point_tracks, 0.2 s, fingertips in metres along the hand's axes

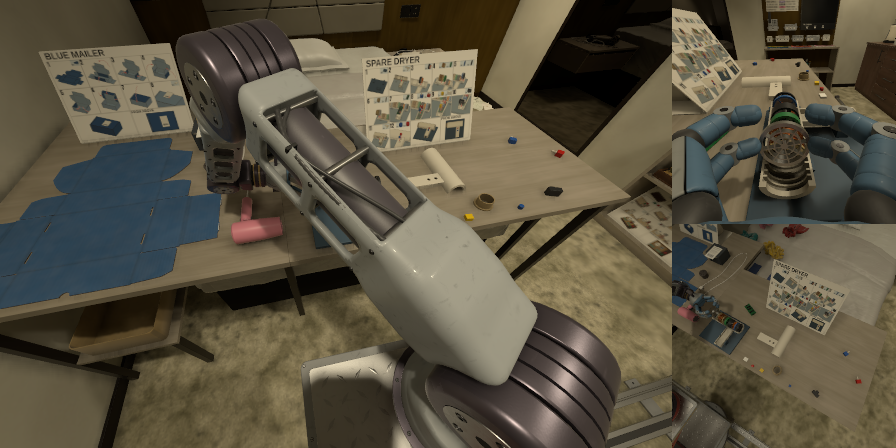R -37 -134 678, 97 -6 22, 18 76 -62, 38, tips 19 -27 130, 18 27 131, -18 31 132, -18 -31 132. Base. Camera 559, 0 -63 -78
0: (276.3, 174.2, 0.651)
1: (320.0, 167.1, 0.696)
2: (323.2, 180.6, 0.660)
3 thumb: (0.019, -0.027, 0.130)
4 index: (0.018, 0.027, 0.131)
5 middle: (-0.018, 0.031, 0.132)
6 ring: (-0.018, -0.031, 0.132)
base: (0.000, 0.000, 0.000)

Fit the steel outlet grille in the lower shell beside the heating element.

0: (277.2, 178.4, 0.661)
1: (320.2, 170.7, 0.706)
2: (323.5, 184.3, 0.670)
5 middle: (-0.018, 0.000, 0.114)
6 ring: (-0.018, 0.000, 0.114)
